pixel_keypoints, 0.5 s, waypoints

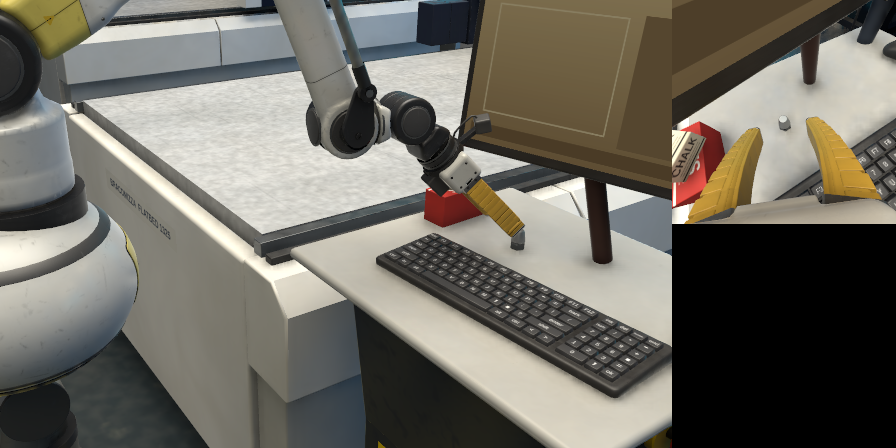R 275 -9 1220, 67 57 48, 29 40 -87, 67. Camera 553, 1 -91 -41

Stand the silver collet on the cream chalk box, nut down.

R643458524672506521696536526
